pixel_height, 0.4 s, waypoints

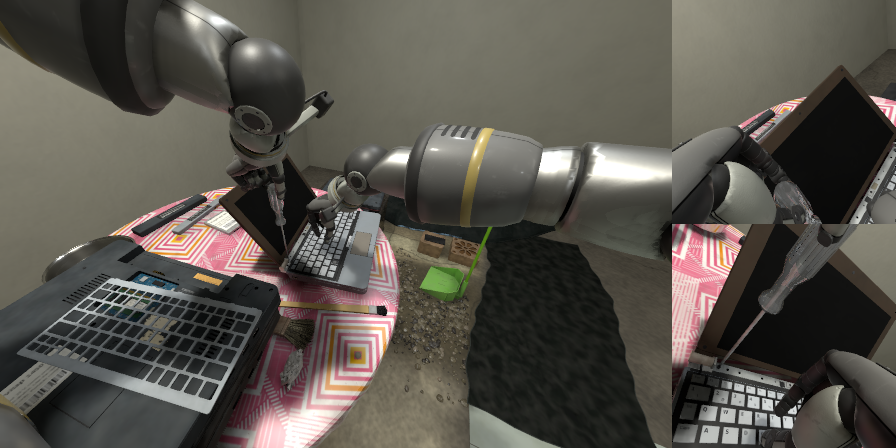R -29 314 364, 0 100 0, -70 0 71, 6, tips 13 26 105, 13 53 105, 5 36 63, -8 34 56, -18 33 50. L -105 193 340, 15 96 22, 78 2 -62, 6, tips 12 -27 104, 13 -53 105, 6 -38 53, -9 -36 47, -18 -35 42. Camera 389, 0 61 79, 100 0 0

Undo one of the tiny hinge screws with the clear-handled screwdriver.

R321235074500500500499t500500499i501500500m500500500r499500499l500500500 L274191194500537501494t505485495i503516494m500501500r500500500l500500500
